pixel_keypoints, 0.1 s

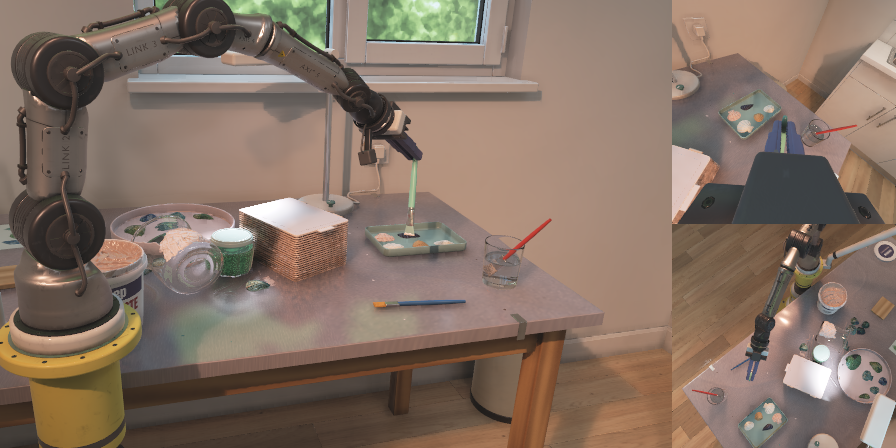R 149 -136 1181, 53 35 77, 80 7 -59, 7. Camera 541, 4 -94 -34

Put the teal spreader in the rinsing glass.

R570341506593380504603379508
